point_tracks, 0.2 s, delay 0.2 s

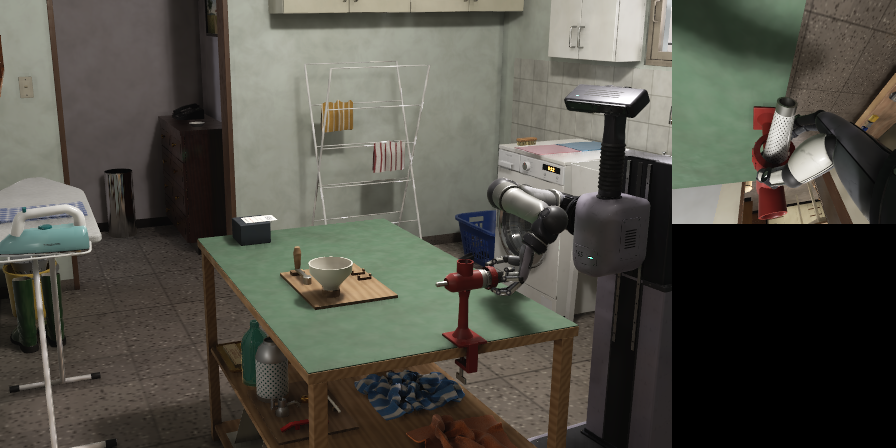R 387 132 1962, -93 27 26, 20 95 -25, 50, tips 13 6 105, 20 69 105, 5 69 105, -9 36 47. Base. Camera 784, -1 -97 -26
0: (540.4, 264.2, 1.930)
1: (488.4, 262.9, 1.971)
2: (495.6, 290.4, 1.953)
3: (0.013, 0.006, 0.105)
4: (0.020, 0.069, 0.105)
5: (0.005, 0.069, 0.105)
6: (-0.009, 0.036, 0.047)
base: (0.000, 0.000, 0.000)

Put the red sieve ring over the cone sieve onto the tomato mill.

0: (535.4, 264.7, 1.924)
1: (484.0, 266.1, 1.962)
2: (489.6, 288.0, 1.948)
3: (0.014, 0.021, 0.104)
4: (0.019, 0.061, 0.104)
5: (0.005, 0.062, 0.104)
